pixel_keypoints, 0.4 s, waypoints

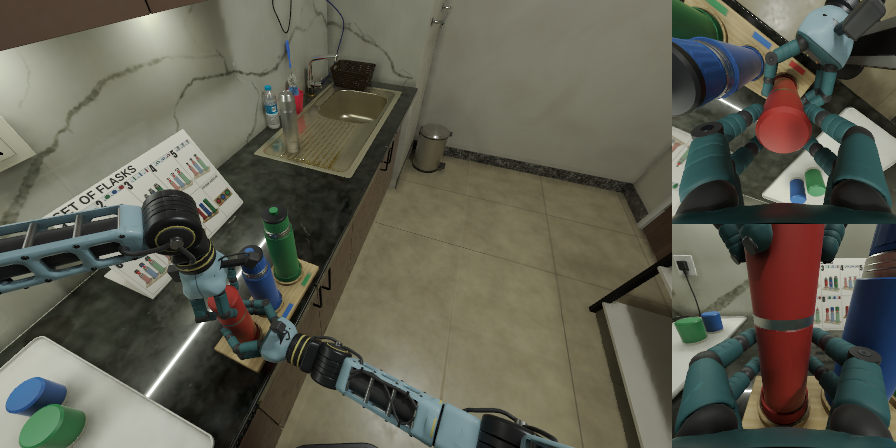R -212 213 595, -92 -29 27, 39 -68 62, 48, tips 19 -32 130, 19 33 131, -19 33 131, -19 -32 131. L -217 147 525, 0 68 74, 18 72 -67, 39, tips 19 27 130, 19 -28 131, -19 -26 131, -19 26 131. Base. Camera 1543, 0 -68 -74

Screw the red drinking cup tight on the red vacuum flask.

R450677501395660508410627493t500523494i500463486m500463486r500535486 L366560500383631507393596493t499487497i500523493m500520493r500478493 B500500500
